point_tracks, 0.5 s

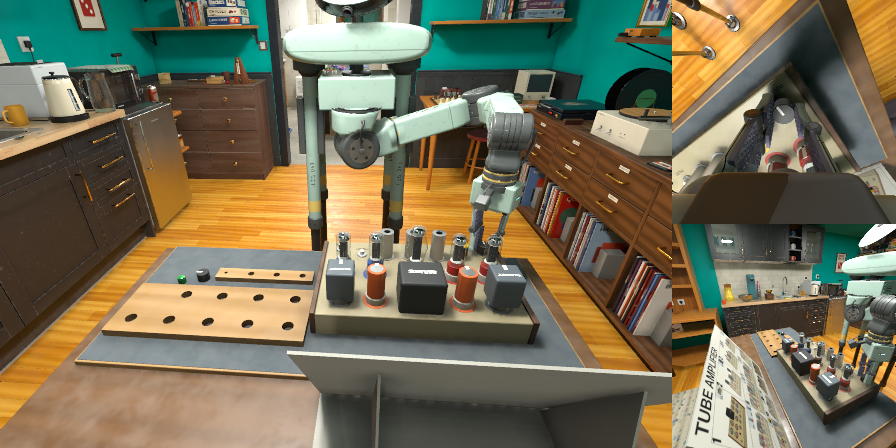R 328 43 780, 2 88 48, 74 31 -59, 26. Base. Camera 514, -2 -88 -48
0: (494.9, 192.3, 0.722)
1: (473.8, 238.8, 0.794)
2: (494.3, 246.0, 0.767)
base: (0.000, 0.000, 0.000)

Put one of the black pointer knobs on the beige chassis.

0: (493.8, 197.3, 0.728)
1: (478.4, 245.0, 0.792)
2: (487.5, 248.3, 0.780)
